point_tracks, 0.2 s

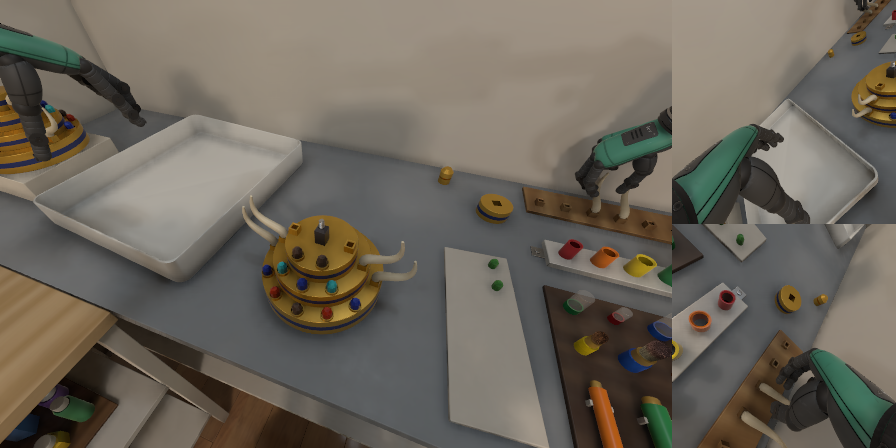R 540 -71 546, 40 59 70, -85 -4 52, 24, tips 15 28 124, 24 67 125, 6 66 125, -9 40 66, -21 39 60. L -328 -123 371, -1 70 71, -57 58 -58, 96, tips 15 12 123, 21 -106 124, 4 -106 125, -13 -107 122, -28 -104 102. Base. Head -3 31. Camera 406, 1 -70 -71
0: (628.0, 138.7, 0.462)
1: (622.7, 187.0, 0.534)
2: (592.3, 187.7, 0.557)
3: (0.015, 0.028, 0.124)
4: (0.024, 0.067, 0.125)
5: (0.006, 0.066, 0.125)
6: (-0.009, 0.040, 0.066)
7: (-0.021, 0.039, 0.060)
10: (19.7, 23.5, 0.285)
11: (40.4, 150.4, 0.337)
12: (134.4, 116.5, 0.404)
13: (0.015, 0.012, 0.123)
14: (0.021, -0.106, 0.124)
15: (0.004, -0.106, 0.125)
16: (-0.013, -0.107, 0.122)
17: (-0.028, -0.104, 0.102)
base: (0.000, 0.000, 0.000)
head: (-0.052, 0.540)

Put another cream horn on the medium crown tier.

0: (623.8, 144.6, 0.471)
1: (619.5, 190.8, 0.544)
2: (589.7, 191.4, 0.567)
3: (0.015, 0.027, 0.124)
5: (0.006, 0.067, 0.125)
10: (19.0, 23.3, 0.284)
11: (39.9, 150.4, 0.337)
12: (134.0, 116.5, 0.404)
